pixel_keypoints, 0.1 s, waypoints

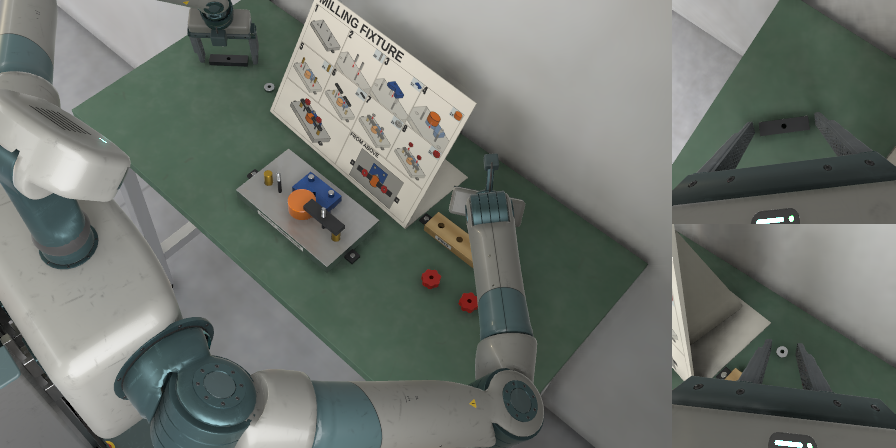R 295 -51 1500, 15 -14 98, 97 21 -12, 45. L -250 -390 1743, -1 29 96, 100 4 0, 113. Camera 2124, 2 -54 -84

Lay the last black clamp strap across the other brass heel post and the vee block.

R648470500628455500663466500 L385208500413251500373248501
